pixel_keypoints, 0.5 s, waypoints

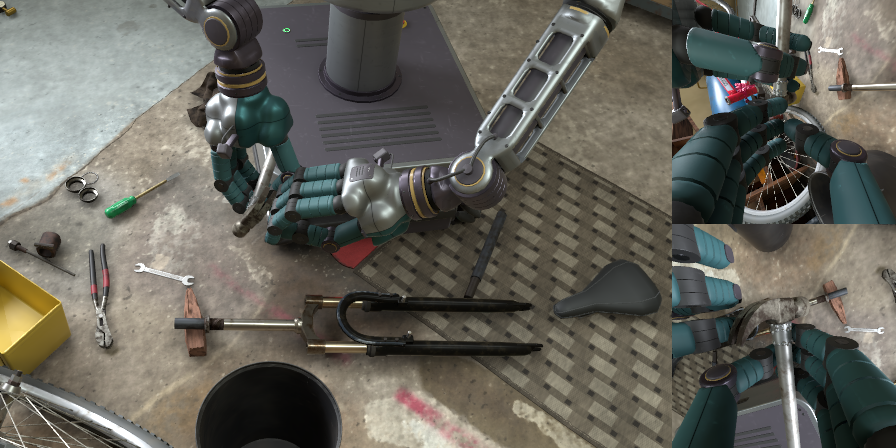R -138 -48 1378, 8 79 61, -96 -10 26, 0, tips 0 -12 229, 37 0 233, 0 10 235, -37 -2 232. L -89 -2 1280, -89 19 42, 44 63 64, 0, tips 0 15 232, 37 -7 234, 0 -11 235, -37 -8 234. Camera 1402, 7 -64 -76

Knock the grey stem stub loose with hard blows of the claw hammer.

R417379499433462498421459499t500512495i500494497m500487495r500499499 L501475501443500500438489500t500499499i500499500m500502500r500500500
